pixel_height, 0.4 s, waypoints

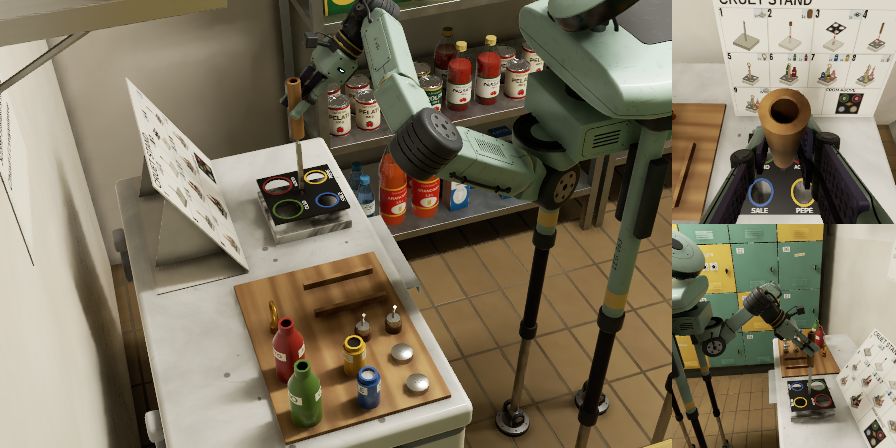R -117 900 1461, -67 71 -21, -31 -1 95, 27. Camera 1181, -3 64 77, 100 4 0

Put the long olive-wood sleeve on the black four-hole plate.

R298142191500500500490
